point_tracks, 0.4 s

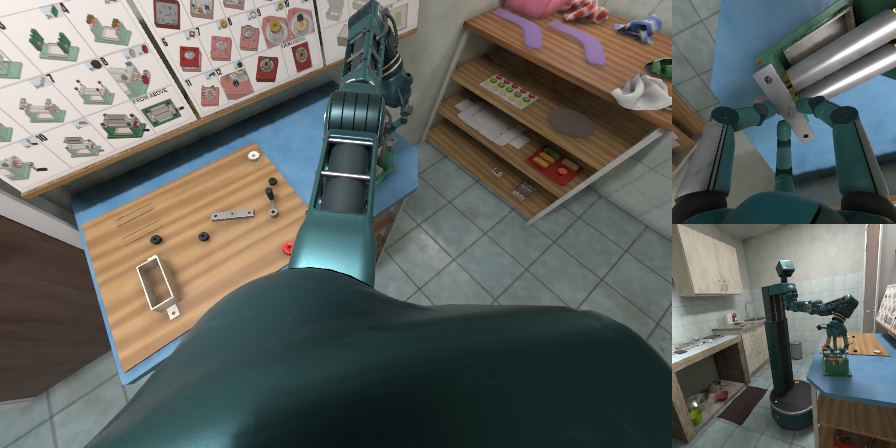R 127 -265 688, -3 50 87, -97 -22 9, 23, tips 0 -18 151, 22 13 154, -15 8 152. Base. Camera 613, 0 -47 -88
0: (390.0, 85.9, 0.584)
1: (388.2, 129.5, 0.686)
2: (372.8, 126.7, 0.690)
3: (0.000, -0.018, 0.151)
4: (0.022, 0.013, 0.154)
5: (-0.015, 0.008, 0.152)
base: (0.000, 0.000, 0.000)

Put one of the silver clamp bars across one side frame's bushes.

0: (389.3, 87.8, 0.589)
1: (385.0, 130.3, 0.691)
2: (375.0, 128.4, 0.694)
3: (0.000, -0.014, 0.149)
4: (0.009, 0.006, 0.148)
5: (-0.007, 0.004, 0.148)
